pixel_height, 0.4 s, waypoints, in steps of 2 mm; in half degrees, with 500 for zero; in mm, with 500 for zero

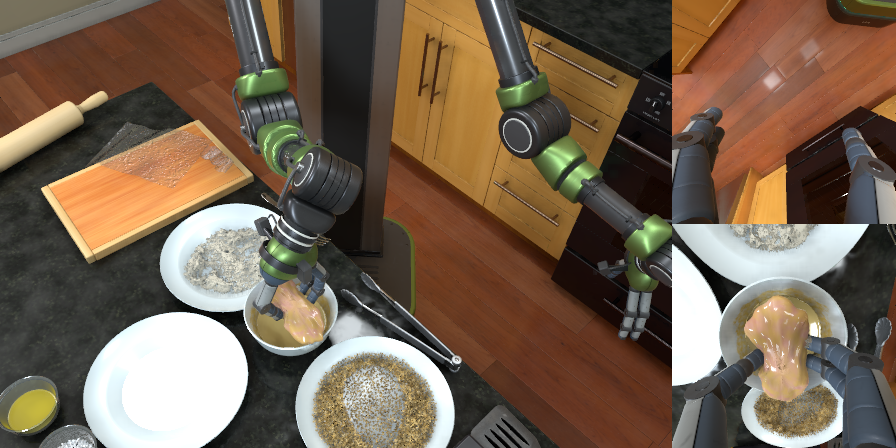R -61 806 552, 0 100 0, 77 0 64, 39, tips 0 -28 145, 12 28 146, -12 29 146. L 590 1034 715, 0 100 0, 7 0 100, 126, tips 0 75 145, 12 -74 147, -12 -74 147. Camera 1809, 1 75 67, 100 -1 0

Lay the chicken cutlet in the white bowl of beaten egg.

R291315482500500500485t500511498i500491498m500491498 L620301388500500500500
